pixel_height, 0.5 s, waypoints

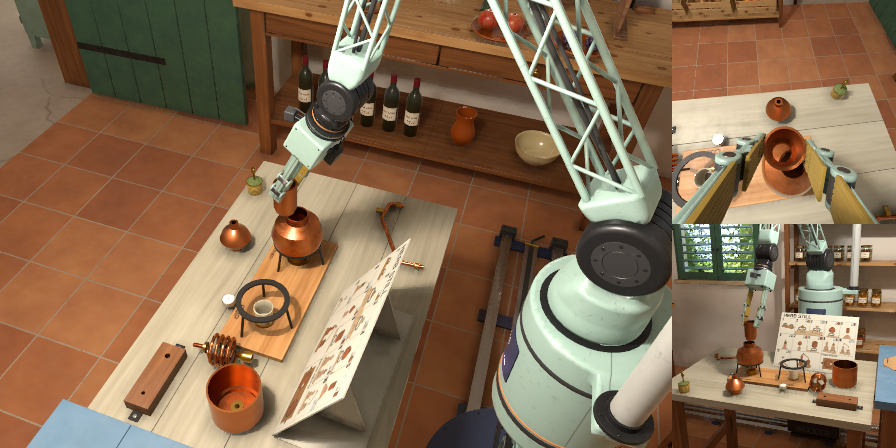R -90 909 1059, -37 90 23, 56 1 83, 57. Camera 1195, 2 70 72, 100 -3 0

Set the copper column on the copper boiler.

R297187268500504498488
